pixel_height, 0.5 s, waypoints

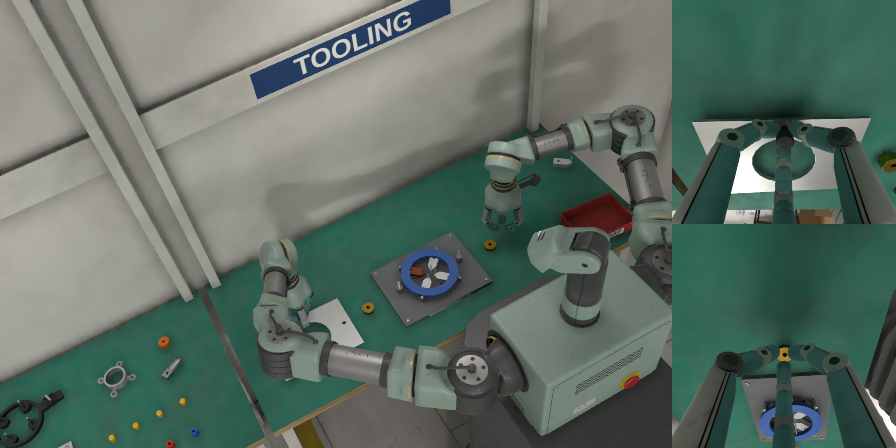R 194 1457 1162, 0 100 0, -14 0 -99, 12, tips 0 -15 147, 12 7 146, -12 7 147. L -326 1512 971, 3 100 -5, 56 2 83, 12, tips 0 15 145, 11 -7 145, -11 -7 146. Base. Camera 1535, -12 76 64, 99 16 0

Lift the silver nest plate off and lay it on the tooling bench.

R501223078500500500501t500500500i500500500m500500500 L300317022505500503522t500468478i464521465m537525461 B500500500
